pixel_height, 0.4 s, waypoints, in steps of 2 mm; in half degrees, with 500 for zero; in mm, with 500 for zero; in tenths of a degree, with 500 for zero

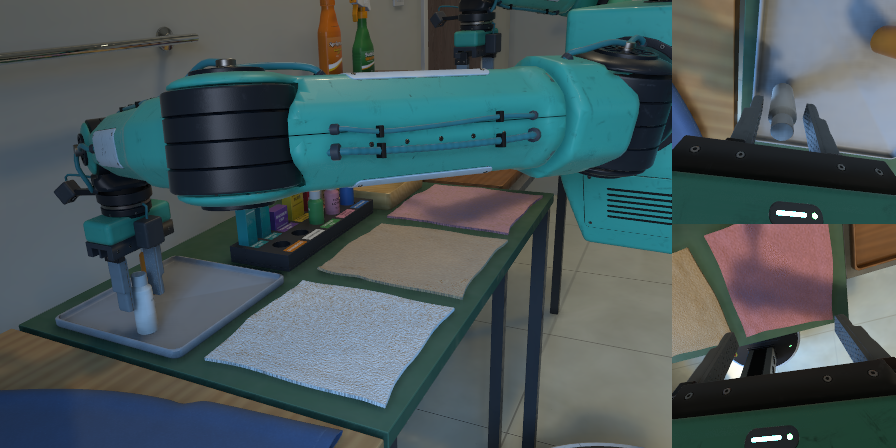R 269 184 1268, 0 100 0, 57 0 82, 110. L -288 362 782, 0 100 0, 48 0 88, 46. Base. Camera 1173, -2 33 94, 100 6 0

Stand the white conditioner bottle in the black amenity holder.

R475092494500500500500 L141294405500500500500 B500500500
